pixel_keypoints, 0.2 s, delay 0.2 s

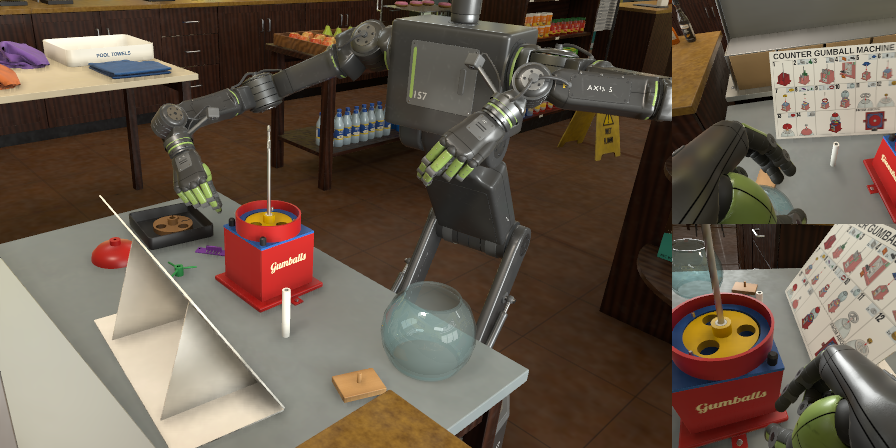R -268 -42 1383, 44 78 44, 12 43 -89, 5, tips 15 32 124, 16 60 125, 6 44 74, -10 40 65, -21 39 59. L 174 -92 1101, -44 63 64, 61 -32 73, 31, tips 15 -24 124, 23 -69 125, 6 -70 125, -10 -40 66, -21 -39 59. Base. Camera 722, 5 -90 -43

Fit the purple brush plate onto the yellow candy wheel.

R343438567372498558367506555t500498501i500503501m500500501r500500500l500500500 L633350500t500500500i500500500r500500500l500500500 B500500500
